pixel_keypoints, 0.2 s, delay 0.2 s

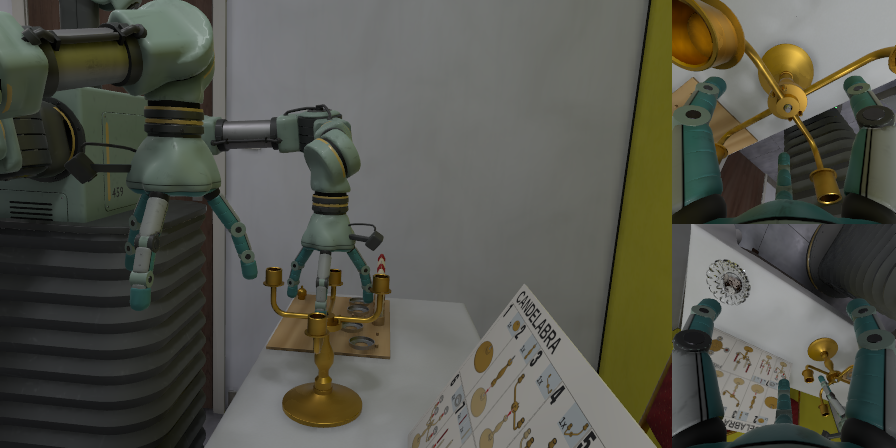R -176 54 553, -4 98 17, 10 -17 98, 142, tips 0 -82 147, 71 41 147, -71 41 147. L -15 128 849, -4 99 17, -12 16 -98, 139, tips 0 79 148, 67 -38 148, -67 -38 148. Base. Camera 464, 4 -98 -17

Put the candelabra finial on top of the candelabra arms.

R339409500 L493487502484611510496574496t500488499i494503499m506504499 B500500500
